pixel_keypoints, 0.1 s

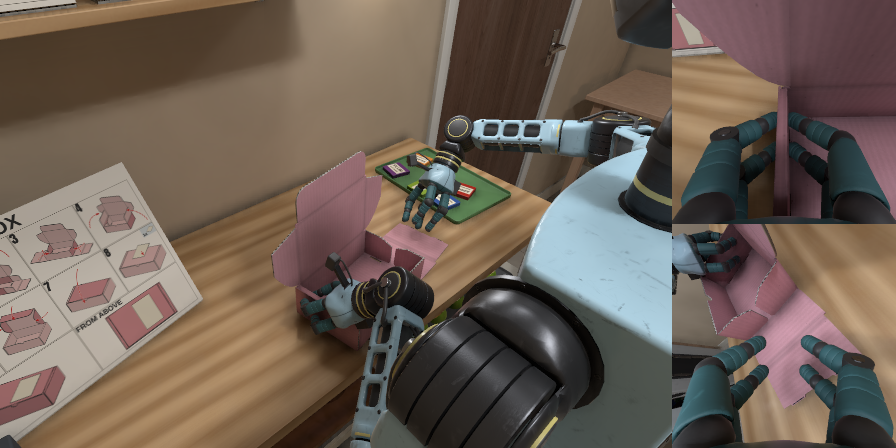R 186 -7 989, -45 89 -3, -25 -10 96, 35, tips 18 -26 131, 19 25 131, -19 25 131, -19 -26 131. L -40 156 811, -64 23 73, 61 -42 67, 3, tips 18 9 129, 19 -10 130, -19 -9 128, -19 11 128. Base. Camera 659, 1 -79 -61

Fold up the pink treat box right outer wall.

R607420507587489503580489511t500500500i500500500m500501500r500499500 L522618505480622499475629504t500481490i500534475m500527482r500474483 B500500500
